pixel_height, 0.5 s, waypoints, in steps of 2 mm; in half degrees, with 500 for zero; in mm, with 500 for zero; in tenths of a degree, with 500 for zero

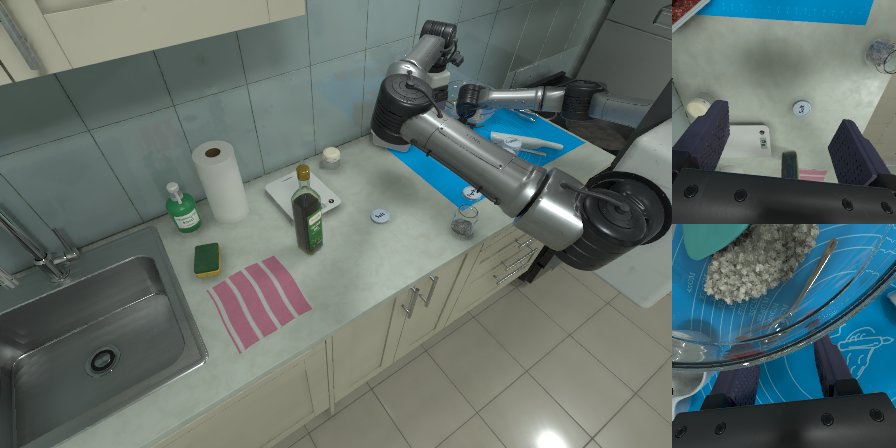R 484 788 1208, 24 86 45, 88 0 -47, 52. L 243 531 918, 0 100 1, 42 1 -91, 94. Base. Camera 1756, -1 75 67, 100 1 0

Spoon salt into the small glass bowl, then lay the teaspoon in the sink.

R463128472500500500500 L424103612
